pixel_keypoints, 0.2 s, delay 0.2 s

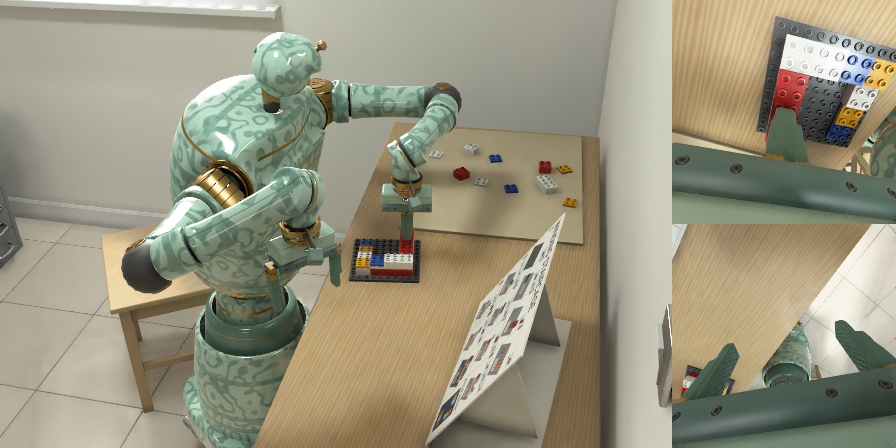R -53 120 1465, 6 83 56, -85 33 -41, 110. L 163 22 1888, 4 84 55, -99 -2 12, 0. Base. Camera 1144, -5 -83 -56

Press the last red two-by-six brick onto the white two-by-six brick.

R465516500 L570449502563515502575516501 B500500500
